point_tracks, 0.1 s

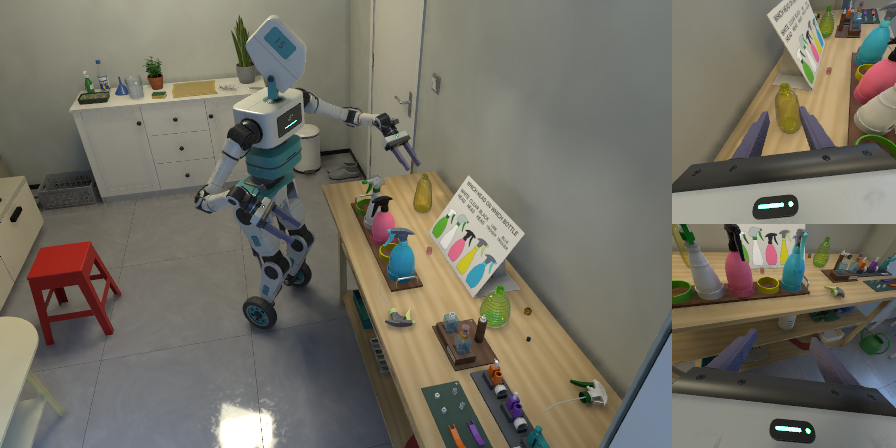R -161 31 1873, 82 54 18, -19 56 -80, 99. L 349 -268 2210, 51 83 -23, -80 35 -49, 56. Base. Camera 1239, -2 -82 -57
0: (266.8, 214.1, 1.852)
1: (297.2, 222.2, 1.921)
2: (289.1, 240.0, 1.825)
10: (397.4, 143.3, 2.238)
11: (405.5, 166.7, 2.192)
12: (417.4, 161.8, 2.229)
base: (0.000, 0.000, 0.000)

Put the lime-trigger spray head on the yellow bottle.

0: (266.9, 214.1, 1.852)
1: (297.2, 222.3, 1.921)
2: (289.1, 240.0, 1.825)
10: (397.1, 146.5, 2.245)
11: (401.9, 171.1, 2.189)
12: (420.2, 163.6, 2.246)
base: (0.000, 0.000, -0.001)
